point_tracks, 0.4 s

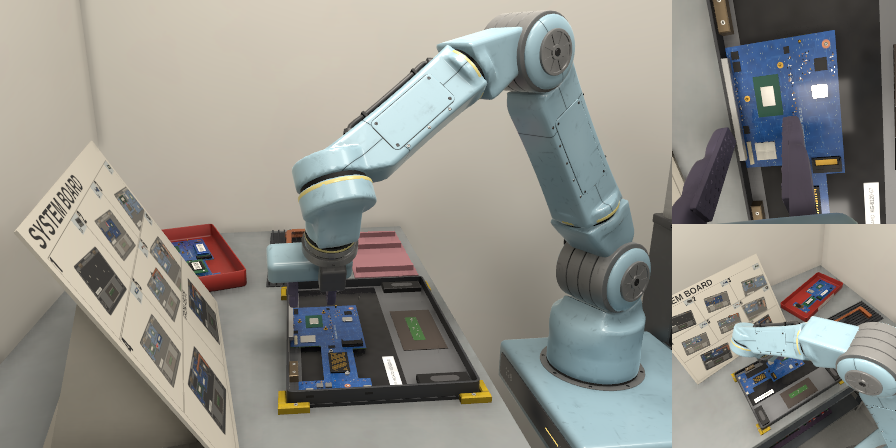R -13 96 820, -6 72 69, 99 -5 13, 38. Camera 1257, -2 -96 -29
0: (329.8, 231.1, 0.737)
1: (303.8, 295.8, 0.816)
2: (346.7, 293.0, 0.824)

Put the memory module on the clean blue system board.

0: (299.0, 213.3, 0.821)
1: (274.9, 272.6, 0.900)
2: (313.6, 269.1, 0.912)
